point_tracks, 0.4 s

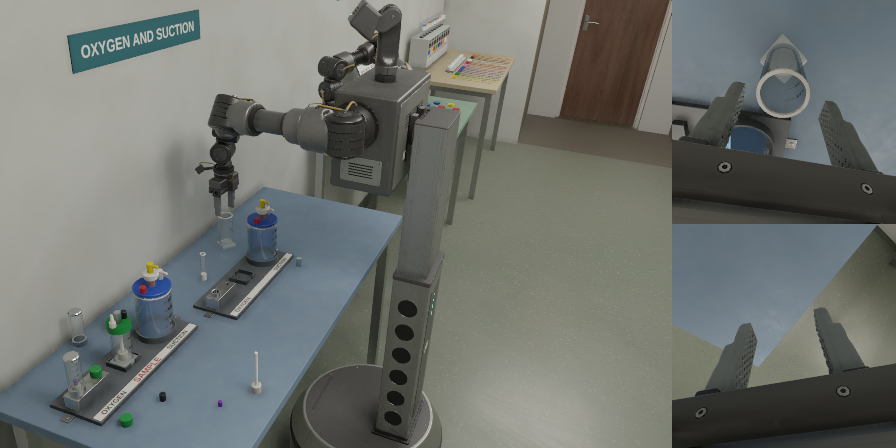R -27 -302 2259, -5 89 46, -46 -43 78, 52. L -379 -54 2037, -6 89 46, 41 -40 82, 67. Base. Camera 1052, 6 -89 -46
0: (329.2, 112.4, 2.204)
1: (332.1, 146.4, 2.230)
2: (323.5, 140.2, 2.287)
10: (222.8, 174.7, 1.982)
11: (230.9, 202.5, 2.073)
12: (216.5, 212.1, 2.001)
base: (0.000, 0.000, 0.000)

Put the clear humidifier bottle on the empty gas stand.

0: (329.2, 112.4, 2.204)
1: (332.0, 146.4, 2.230)
2: (323.5, 140.2, 2.287)
10: (223.1, 182.2, 1.994)
11: (231.2, 209.5, 2.084)
12: (216.9, 219.3, 2.013)
